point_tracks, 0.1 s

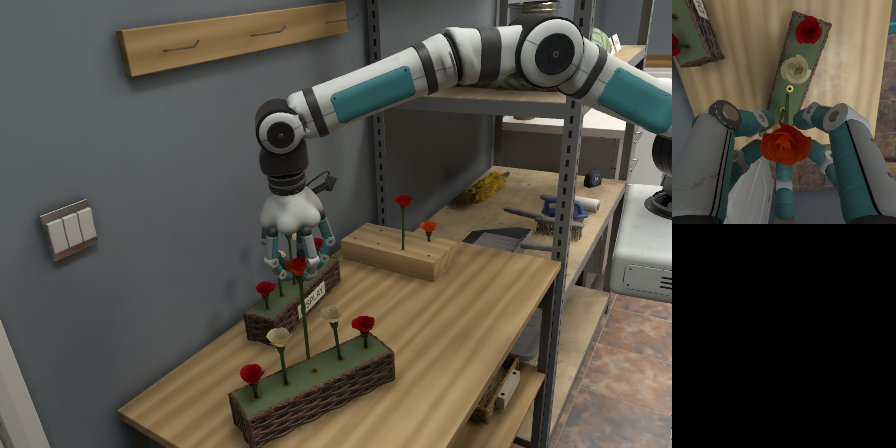R -64 71 938, 9 86 49, -9 50 -86, 40, tips 0 -28 146, 27 -8 147, 16 23 147, -16 23 146, -27 -8 146. Base. Camera 744, -8 -91 -40
0: (289.3, 202.9, 0.879)
1: (300.6, 254.6, 0.964)
2: (295.5, 274.4, 0.912)
3: (0.000, -0.028, 0.146)
4: (0.027, -0.008, 0.147)
5: (0.016, 0.023, 0.147)
6: (-0.016, 0.023, 0.146)
7: (-0.027, -0.008, 0.146)
base: (0.000, 0.000, 0.000)

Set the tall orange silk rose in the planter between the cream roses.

0: (291.2, 204.5, 0.881)
1: (301.7, 258.2, 0.960)
2: (298.0, 273.2, 0.921)
3: (0.000, -0.023, 0.144)
4: (0.020, -0.005, 0.144)
5: (0.011, 0.016, 0.143)
6: (-0.012, 0.017, 0.143)
7: (-0.019, -0.005, 0.143)
